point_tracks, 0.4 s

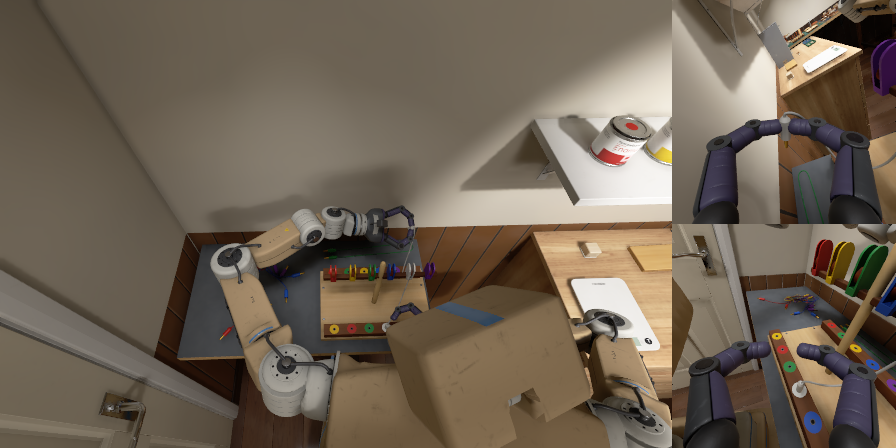R 134 256 864, -91 -7 40, 30 -78 55, 27, tips 0 -22 130, 0 21 131. L 218 10 944, 97 6 22, -3 99 -11, 4, tips 0 12 129, 0 -9 129. Base. Camera 1012, 0 -57 -82
0: (436.6, 333.0, 0.816)
1: (385.8, 332.5, 0.852)
2: (389.7, 315.2, 0.877)
3: (0.000, -0.022, 0.130)
4: (0.000, 0.021, 0.131)
10: (372.7, 224.3, 0.917)
11: (413.8, 231.0, 0.942)
12: (413.9, 222.3, 0.945)
13: (0.000, 0.012, 0.129)
14: (0.000, -0.009, 0.129)
base: (0.000, 0.000, 0.000)

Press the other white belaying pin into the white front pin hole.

0: (436.6, 333.0, 0.817)
1: (385.7, 332.5, 0.851)
2: (389.6, 315.2, 0.877)
3: (0.000, -0.023, 0.130)
4: (0.000, 0.022, 0.131)
10: (377.5, 250.2, 0.994)
11: (416.9, 256.9, 1.006)
12: (416.0, 251.0, 1.017)
13: (0.000, -0.006, 0.117)
14: (0.000, 0.018, 0.108)
